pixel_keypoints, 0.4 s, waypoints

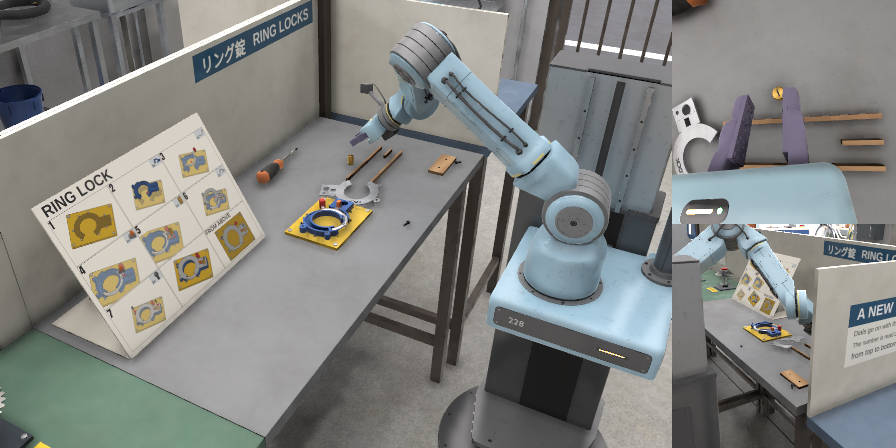R 61 -224 1692, -70 38 61, 40 -49 77, 28. Camera 1679, 0 -83 -55

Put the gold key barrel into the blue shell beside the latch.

R557346490519379500530370497
